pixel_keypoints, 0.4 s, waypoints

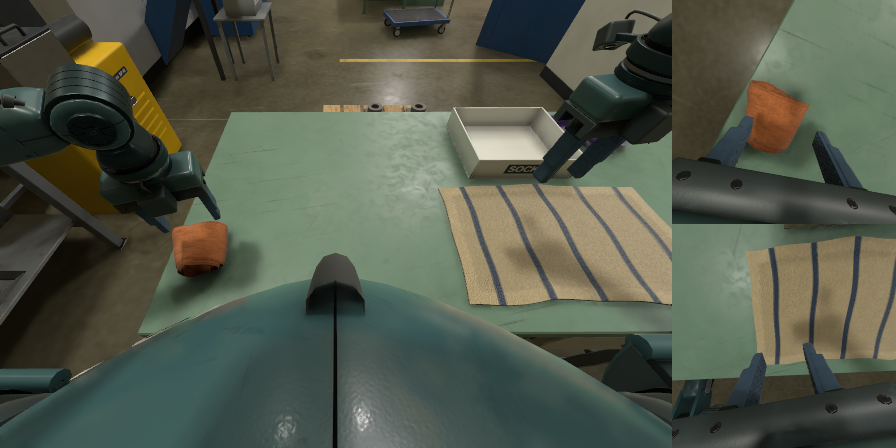R 317 -76 357, 0 57 82, 98 -14 10, 45. L -249 -10 432, -4 49 87, 94 -27 20, 72. Base. Head 0 54. Camera 1265, 0 -58 -81

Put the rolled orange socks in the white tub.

R809287501 L314473522392502540314530526 B500500500
